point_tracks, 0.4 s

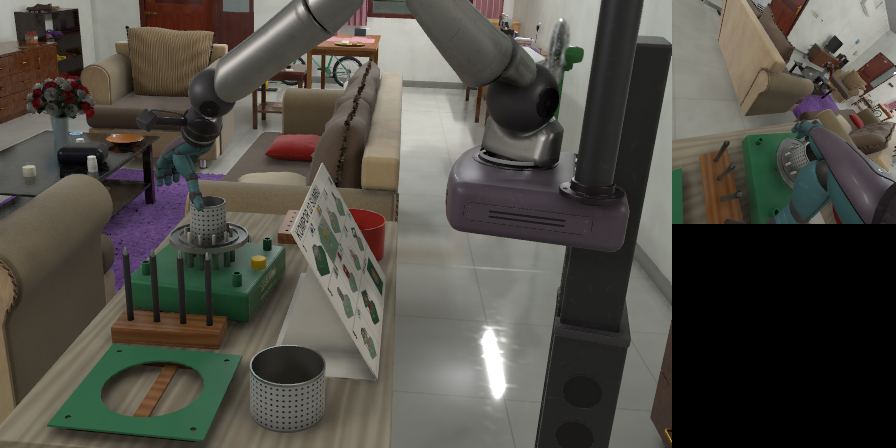R -280 -45 1265, -3 94 35, -58 -30 76, 96, tips 15 -34 109, 21 127 109, 4 127 111, -12 128 107, -30 121 88. Base. Camera 666, 3 -94 -35
0: (176.3, 132.6, 1.224)
1: (193.3, 207.2, 1.222)
2: (166.6, 189.5, 1.309)
3: (0.015, -0.034, 0.109)
4: (0.021, 0.127, 0.109)
5: (0.004, 0.127, 0.111)
6: (-0.012, 0.128, 0.107)
7: (-0.030, 0.121, 0.088)
base: (0.000, 0.000, 0.000)

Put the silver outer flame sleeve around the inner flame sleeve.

0: (177.7, 147.8, 1.179)
1: (193.9, 225.6, 1.175)
2: (169.0, 205.5, 1.266)
3: (0.015, -0.030, 0.113)
4: (0.021, 0.123, 0.113)
5: (0.004, 0.124, 0.113)
6: (-0.012, 0.124, 0.110)
7: (-0.029, 0.120, 0.089)
